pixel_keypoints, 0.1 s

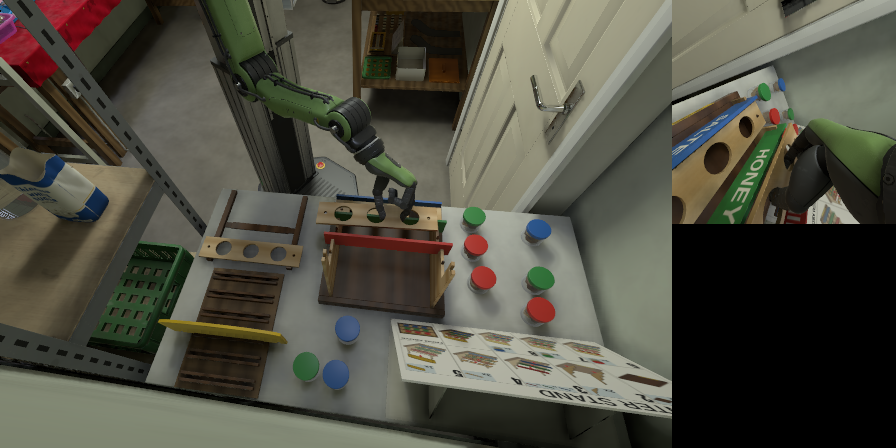R 125 -20 708, -3 93 38, 99 8 -13, 15, tips 16 25 124, 16 65 125, 6 44 65, -10 38 58. Base. Camera 741, -6 -52 -85

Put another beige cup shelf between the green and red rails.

R573418488560498491570500494t501512497i501488497m500500500r500500500 B500500500
